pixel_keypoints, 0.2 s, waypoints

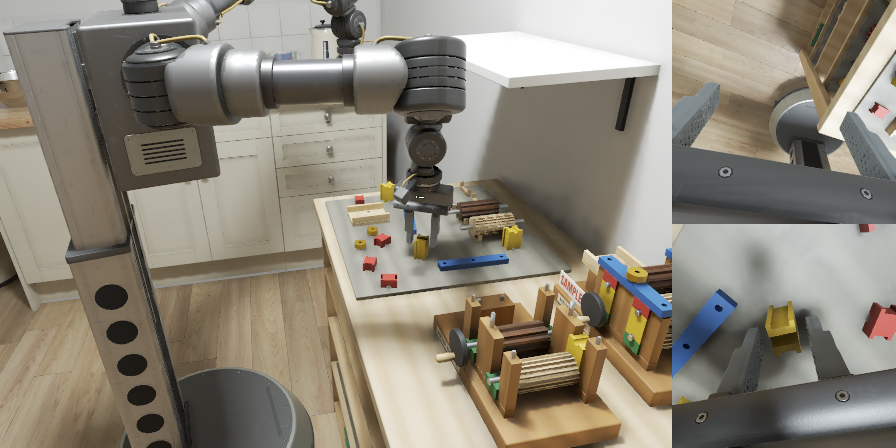R 180 31 1056, 4 89 46, -91 -15 38, 40. L 44 -348 1438, 5 89 46, 31 42 -85, 110. Base. Camera 575, -5 -89 -46

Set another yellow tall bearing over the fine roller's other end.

R586445502597526503572520501 L513253500 B500500500
